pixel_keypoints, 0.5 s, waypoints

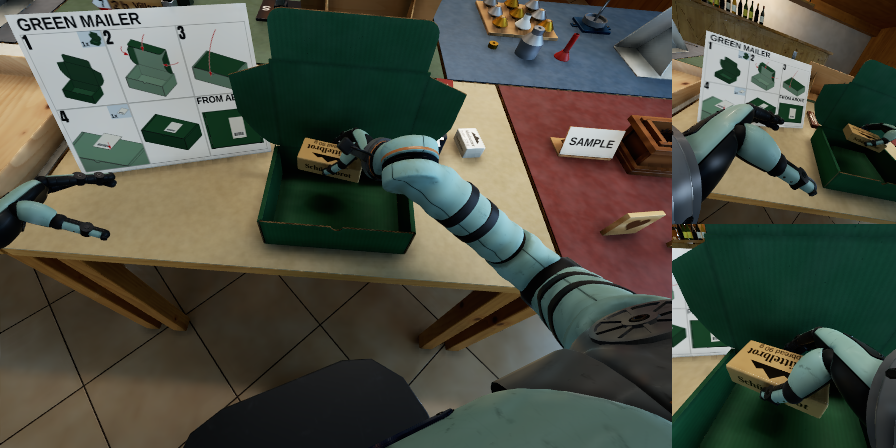R -8 -125 581, -70 23 68, 22 -83 51, 49, tips 13 8 104, 17 69 105, 3 69 105. L -317 -26 419, 83 5 56, 31 79 -53, 81, tips 13 10 103, 18 -89 104, 3 -89 105. Base. Head -21 50. Camera 558, 5 -53 -84

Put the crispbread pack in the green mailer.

R520386615475444595478415581t502526495i500482497m500490498 L143457500265514500272431500 B500500500
